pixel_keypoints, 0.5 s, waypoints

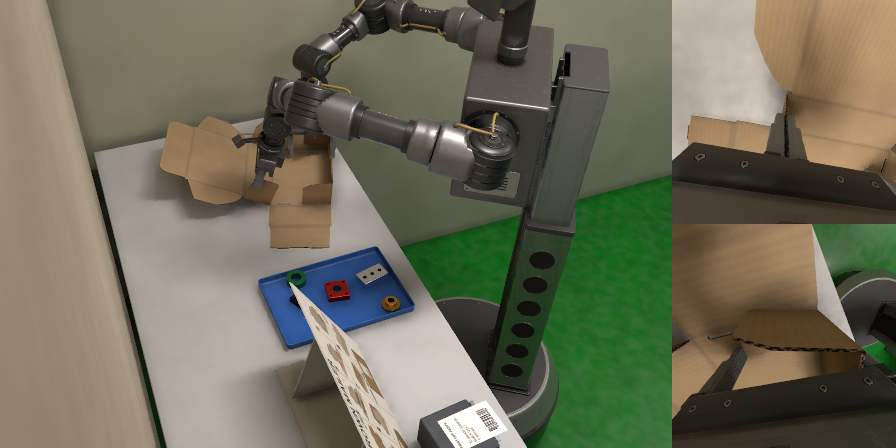R -69 -207 2231, -1 81 58, 100 -1 2, 110. L -207 -108 2024, -31 71 64, -2 -67 74, 2. Base. Camera 1370, 1 -74 -68

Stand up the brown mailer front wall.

R474342503453397504498395502 L449391505428435500427440503 B500500500
